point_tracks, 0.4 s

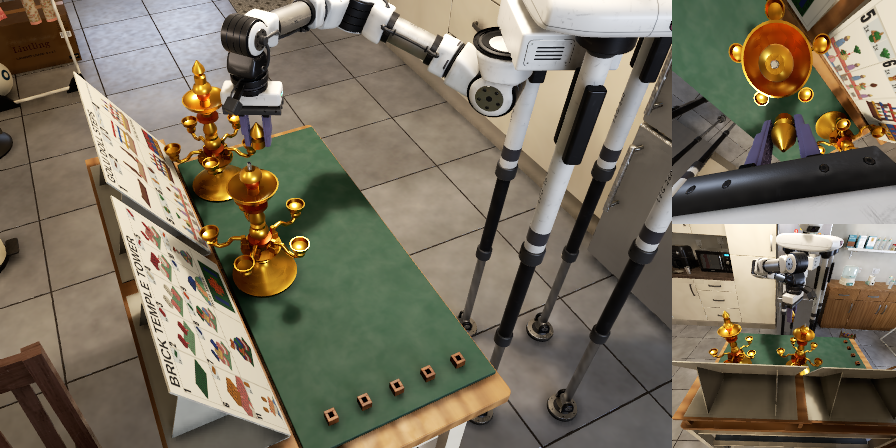R -156 -170 1188, 2 71 71, -100 -3 5, 29. Base. Camera 1058, -1 -71 -71
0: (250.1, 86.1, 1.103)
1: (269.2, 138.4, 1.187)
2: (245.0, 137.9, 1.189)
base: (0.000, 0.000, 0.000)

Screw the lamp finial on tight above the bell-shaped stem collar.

0: (238.9, 90.8, 1.033)
1: (252.0, 145.9, 1.117)
2: (241.5, 145.6, 1.118)
